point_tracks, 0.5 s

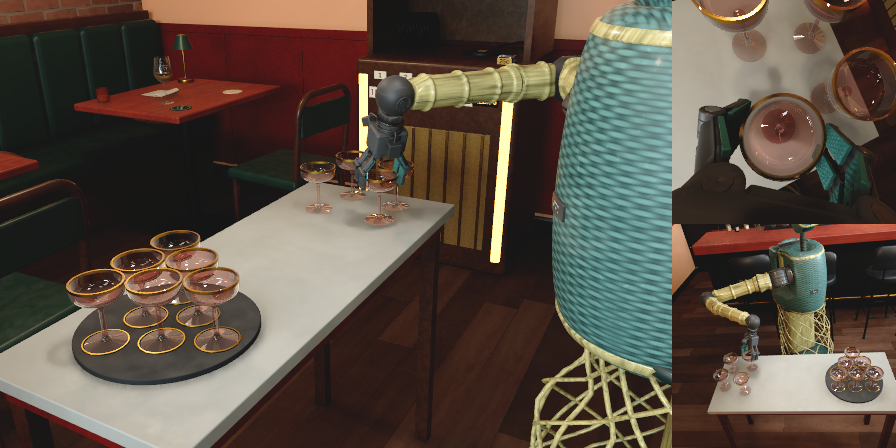R 106 -111 1589, -10 75 66, 94 -15 32, 89. Base. Camera 621, -2 -92 -38
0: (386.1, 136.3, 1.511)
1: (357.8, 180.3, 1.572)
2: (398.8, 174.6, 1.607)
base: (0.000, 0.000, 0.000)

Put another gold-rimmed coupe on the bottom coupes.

0: (364.7, 124.9, 1.439)
1: (336.5, 171.5, 1.499)
2: (377.6, 165.8, 1.535)
